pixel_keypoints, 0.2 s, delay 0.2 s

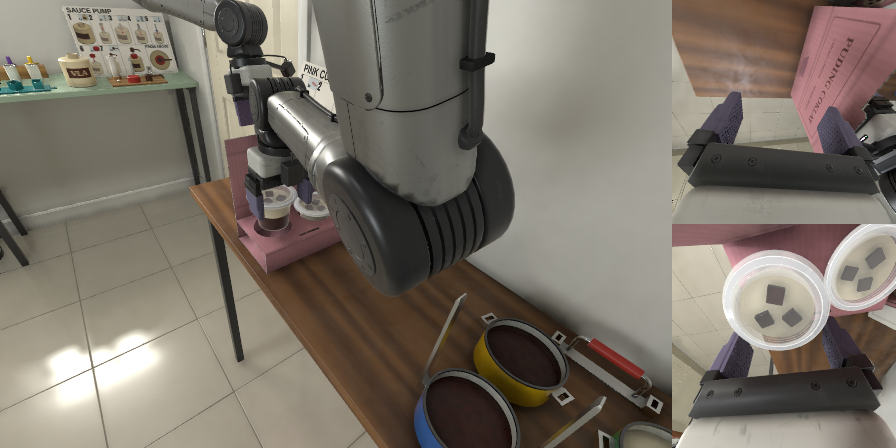R -99 -41 572, -8 80 60, 78 -32 53, 87. L -165 -216 662, 6 90 44, 62 31 -72, 94. Base. Camera 441, 8 -80 -59

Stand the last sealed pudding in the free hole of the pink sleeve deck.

R443409556423507559465484541 L411250500 B500500500
